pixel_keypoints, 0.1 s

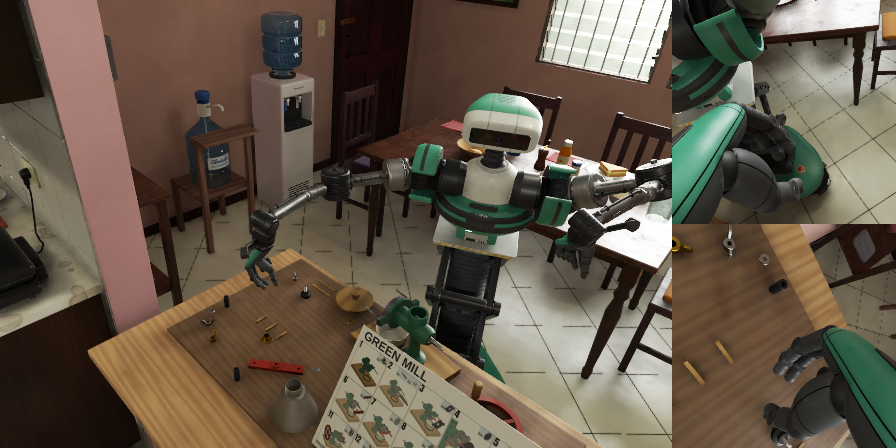R -201 177 1445, 44 81 39, -80 15 58, 31, tips 15 24 125, 23 70 125, 6 70 126, -10 40 66, -22 39 60. L 642 117 1256, 25 86 45, -13 49 -86, 26, tips 15 -26 125, 24 -67 125, 6 -67 125, -10 -40 66, -21 -39 59. Base. Camera 1026, 4 -85 -52

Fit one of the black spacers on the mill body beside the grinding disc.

R407537499431584505415586503t500500500i500500501m500500500r500500500l500500501 L741507500745572503741559497t500500500i500500500m500500500r500500500l500500500 B500500500
